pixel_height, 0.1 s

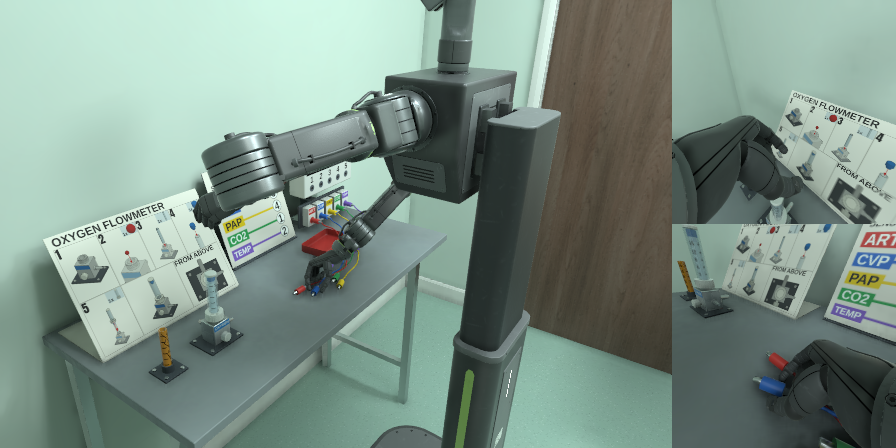R -47 724 1207, -15 83 -54, -96 0 27, 14, tips 13 21 104, 13 58 105, 5 37 62, -8 34 56, -18 32 50. L -269 425 1002, -30 77 57, 88 0 47, 21, tips 13 -16 104, 13 -63 106, 5 -36 62, -8 -34 55, -18 -33 50. Base. Camera 736, 1 40 92, 100 -1 0

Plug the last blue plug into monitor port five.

R315287012500500500495t499505500i500495500m499500500r500500500l500500500 L210216311500500500499t500500500i500500499m500499500r500500500l500500500 B500500500
